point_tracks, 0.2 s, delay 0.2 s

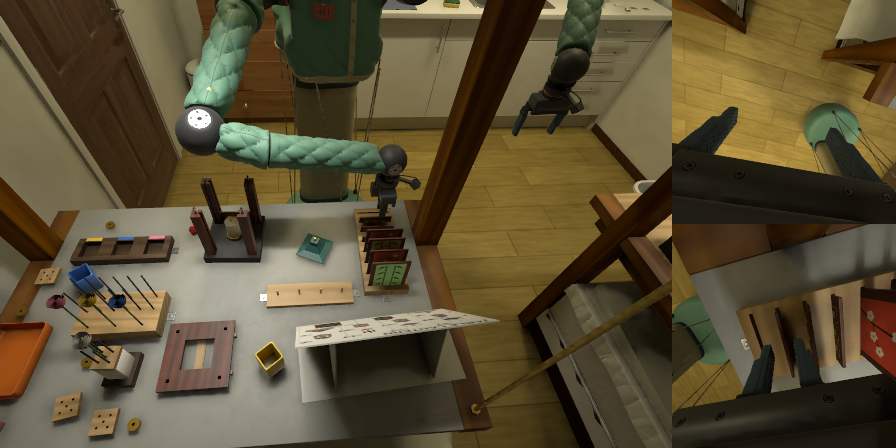R 148 -46 1137, -4 63 77, 7 77 -63, 26. L 626 -296 1107, -3 63 78, -99 8 -10, 110. Base. Camera 937, 3 -63 -78
0: (385.8, 182.1, 1.044)
1: (379.3, 203.6, 1.151)
2: (381.4, 214.1, 1.123)
10: (552.0, 94.9, 1.014)
11: (513.2, 130.5, 1.101)
12: (551.5, 128.5, 1.114)
base: (0.000, 0.000, 0.000)

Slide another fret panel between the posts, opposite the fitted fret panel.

0: (384.7, 188.0, 1.061)
1: (378.6, 208.4, 1.169)
2: (380.7, 218.9, 1.140)
10: (552.1, 95.1, 1.014)
11: (513.3, 130.7, 1.101)
12: (551.6, 128.7, 1.114)
